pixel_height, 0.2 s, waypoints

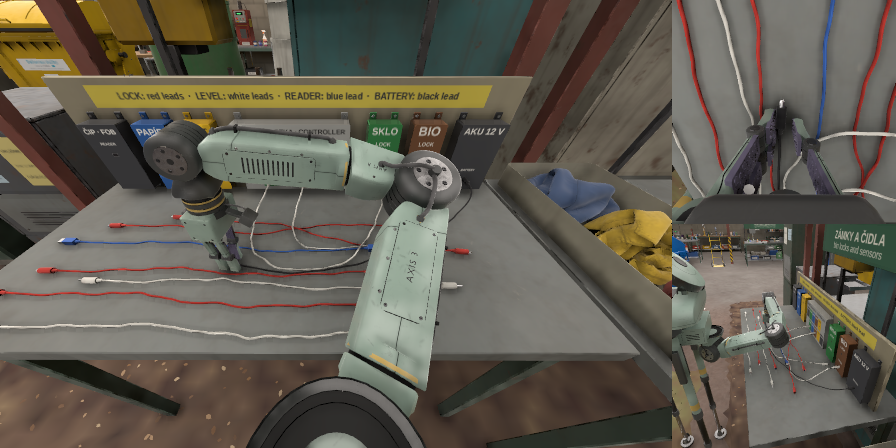R -228 385 316, -1 100 0, 14 0 99, 21. Base. Head 0 42. Camera 407, 0 67 74, 100 0 0

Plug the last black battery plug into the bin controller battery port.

R232258019501500505500 B500500500
